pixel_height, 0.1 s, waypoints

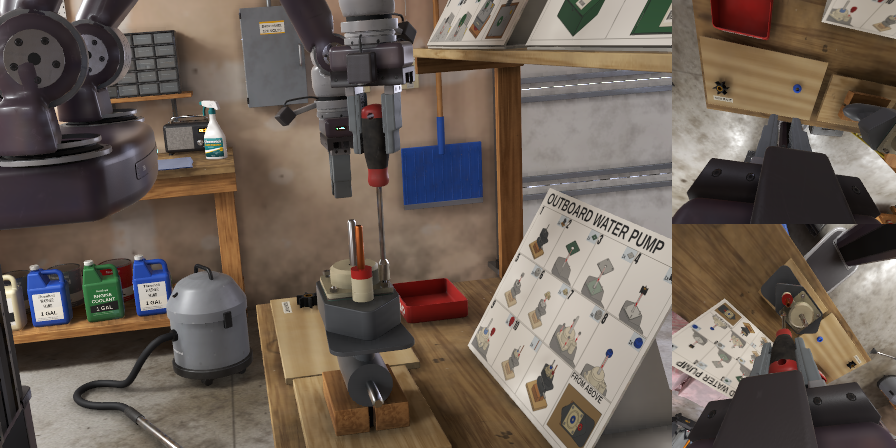R 42 134 995, 0 100 0, -92 0 39, 32. L -8 250 1305, 0 100 0, 14 0 -99, 19. Base. Camera 533, -2 23 97, 100 7 0

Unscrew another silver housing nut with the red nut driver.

R377145395500500500491 L341188283500500499500 B501500500
